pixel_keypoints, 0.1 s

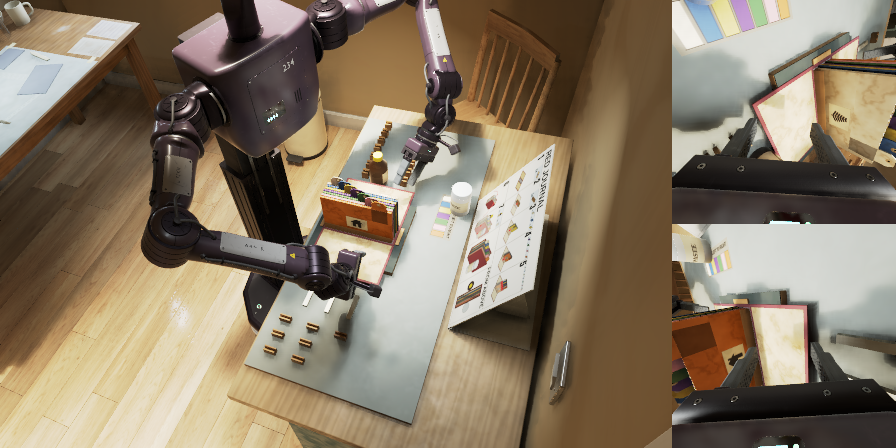R 55 114 1311, 32 -5 95, -20 97 12, 70. L 196 -123 1471, -41 84 35, -61 3 -79, 70. Base. Camera 1185, -10 -61 -79

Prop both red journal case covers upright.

R508579515525543514519593514 L587386509559441510575443509 B500500500
